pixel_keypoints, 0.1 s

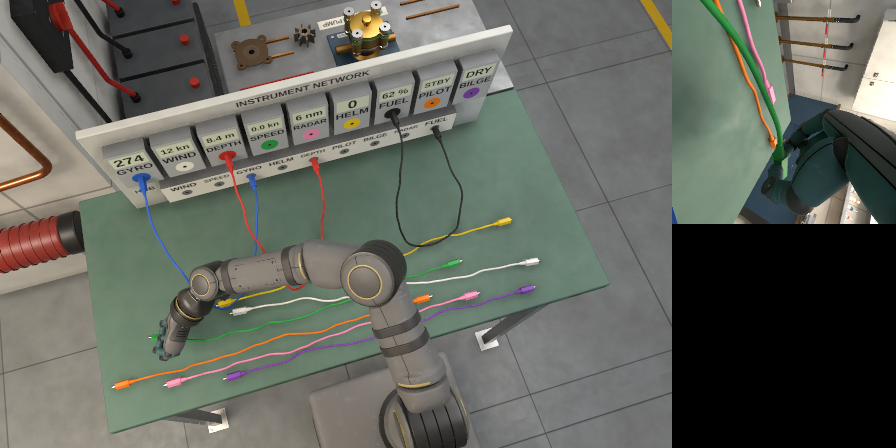R -358 230 1112, -73 12 68, -6 97 -24, 3, tips 16 27 91, 16 48 92, 5 37 55. Base. Camera 1181, -1 -37 -93

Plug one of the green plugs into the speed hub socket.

R344667441308657439306670440t498506496i500493496m500500498 B500500500
